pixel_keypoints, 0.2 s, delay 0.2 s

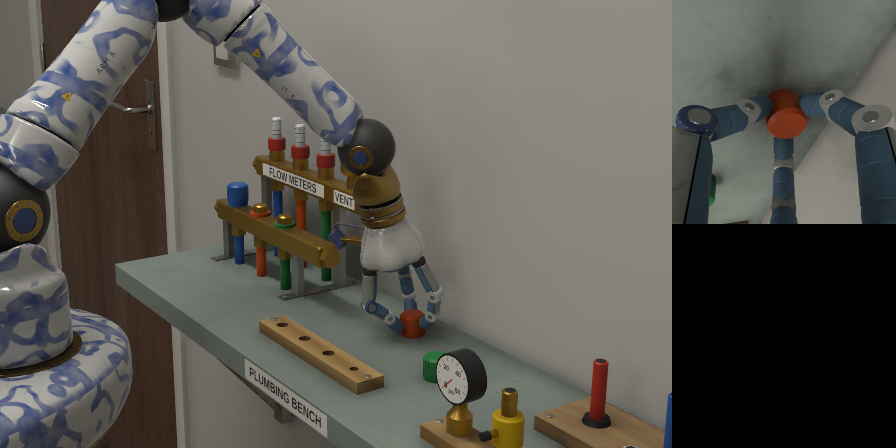R 100 127 1410, 25 89 38, 89 -36 28, 28, tips 0 -19 146, 20 11 146, -21 12 146. Base. Camera 541, 0 -96 -28

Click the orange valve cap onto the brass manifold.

R550493496559617497580604495t500521489i474485484m526486485 B500500500
